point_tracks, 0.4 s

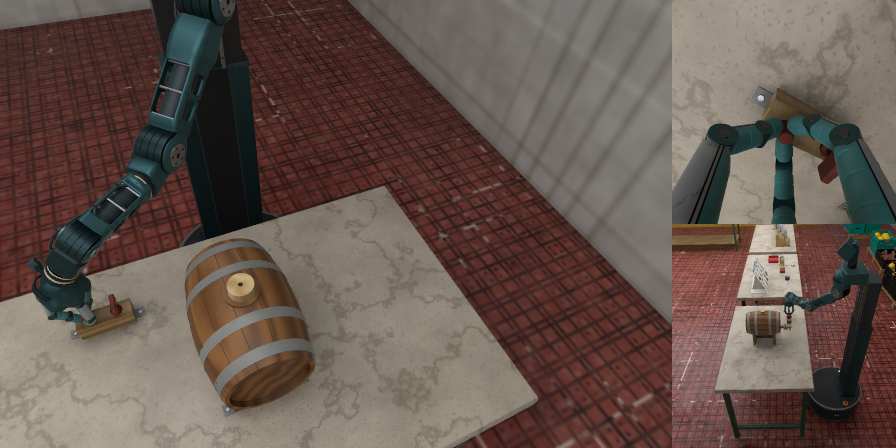R -563 205 1035, -6 65 76, 90 -29 32, 9, tips 0 -10 151, 11 7 151, -13 7 151. Base. Camera 1015, 6 -64 -76
0: (60.8, 285.7, 0.943)
1: (74.9, 317.3, 1.030)
2: (88.7, 312.7, 1.039)
3: (0.000, -0.010, 0.151)
4: (0.011, 0.007, 0.151)
5: (-0.013, 0.007, 0.151)
base: (0.000, 0.000, 0.000)

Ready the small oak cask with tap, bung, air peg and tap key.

0: (53.7, 274.8, 0.910)
1: (62.1, 310.6, 0.993)
2: (89.8, 301.6, 1.010)
3: (0.000, 0.020, 0.128)
4: (-0.025, -0.015, 0.117)
5: (0.025, -0.014, 0.116)
